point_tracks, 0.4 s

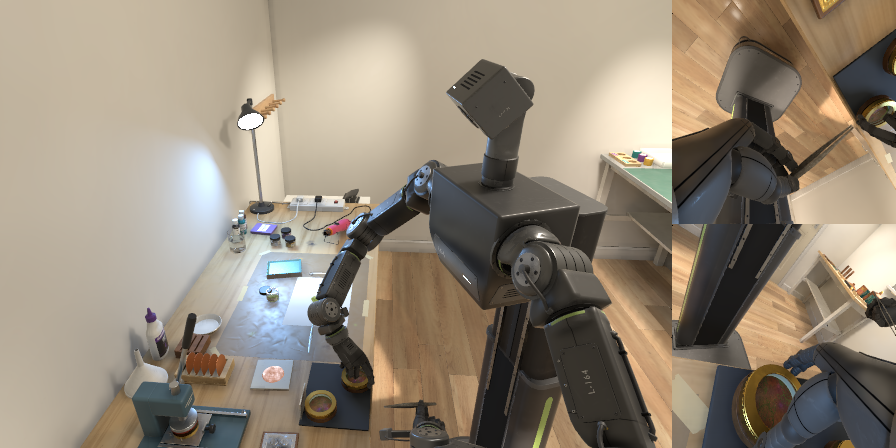R 55 413 1167, 3 89 45, 77 27 -58, 81, tips 13 -10 103, 20 90 104, 5 89 105, -8 34 55, -18 33 50. L 186 401 924, 11 -45 89, -19 -88 -43, 2, tips 12 -32 105, 20 -47 105, 5 -46 105, -8 -34 52, -18 -33 47. Base. Camera 1693, -3 -89 -46
0: (354.7, 339.7, 1.112)
1: (341.0, 364.5, 1.196)
2: (370.0, 381.9, 1.137)
3: (0.013, -0.010, 0.103)
4: (0.020, 0.090, 0.104)
5: (0.005, 0.089, 0.105)
6: (-0.008, 0.034, 0.055)
7: (-0.018, 0.033, 0.050)
10: (424.7, 458.7, 0.818)
11: (419.9, 403.2, 0.919)
12: (421.0, 410.2, 0.929)
13: (0.012, -0.032, 0.105)
14: (0.020, -0.047, 0.105)
15: (0.005, -0.046, 0.105)
16: (-0.008, -0.034, 0.052)
17: (-0.018, -0.033, 0.047)
base: (0.000, 0.000, 0.000)

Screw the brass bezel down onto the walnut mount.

0: (354.6, 340.9, 1.110)
1: (343.3, 367.2, 1.188)
2: (367.3, 381.6, 1.140)
3: (0.012, -0.004, 0.104)
4: (0.020, 0.084, 0.105)
5: (0.005, 0.081, 0.105)
7: (-0.017, 0.033, 0.050)
10: (424.6, 458.7, 0.818)
11: (419.9, 403.6, 0.920)
12: (420.9, 410.0, 0.928)
13: (0.013, -0.036, 0.103)
14: (0.019, -0.045, 0.105)
15: (0.005, -0.044, 0.104)
